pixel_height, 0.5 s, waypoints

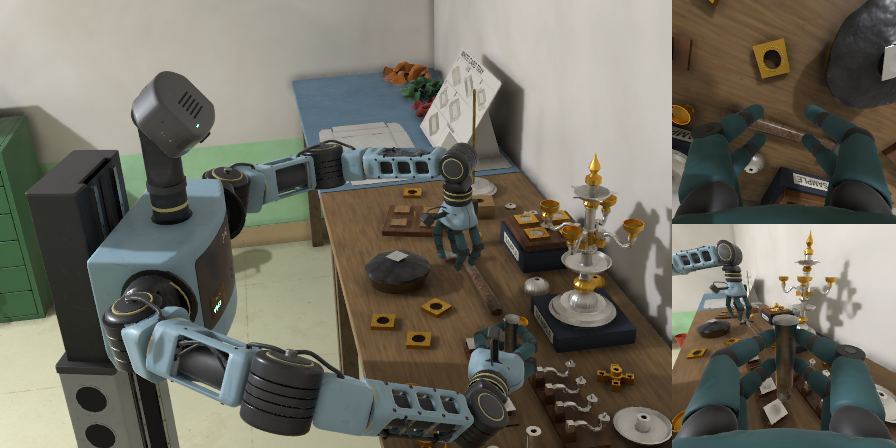R 238 783 1108, 39 4 92, 92 -3 -39, 14, tips 18 -14 131, 19 17 130, -19 16 130, -19 -15 130. L 208 862 1538, -1 100 2, -48 -3 87, 41, tips 18 29 131, 19 -29 131, -19 -29 131, -19 29 131. Base. Camera 967, -3 45 89, 100 6 0

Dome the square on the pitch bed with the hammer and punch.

R509338185500500500486t500529484i501458470m501457467r501542467 L486268093504383495500t500500500i500500500m500500500r500500500 B500500500
